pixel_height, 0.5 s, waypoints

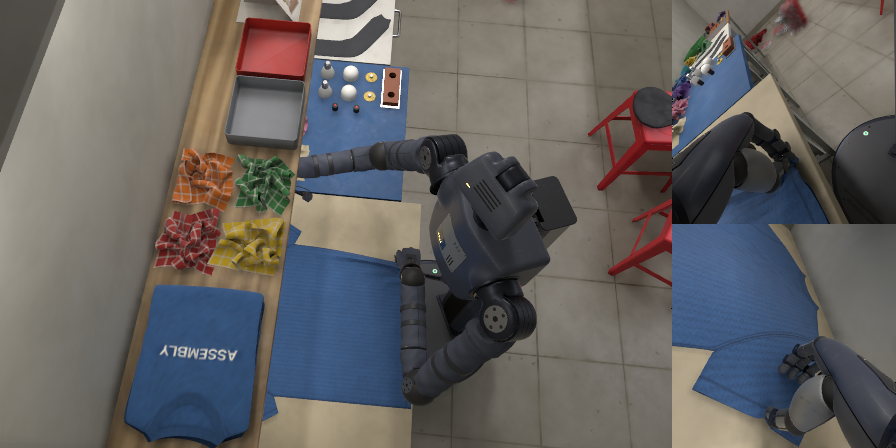R -189 1758 756, -2 100 -3, -62 -3 -79, 45, tips 14 17 124, 21 77 125, 4 77 125, -13 78 121, -27 80 109. L 270 1768 604, 0 100 1, -10 0 -100, 0, tips 13 -50 119, 22 -56 126, 5 -59 126, -13 -51 122, -28 -51 109. Base. Camera 1784, 1 92 39, 100 -1 0

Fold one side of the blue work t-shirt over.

R272224014t500500500i500500500m500500500r500500500l500500500 L409266016500500500500t507473482i497524488m500516493r500501500l500500500 B500500500
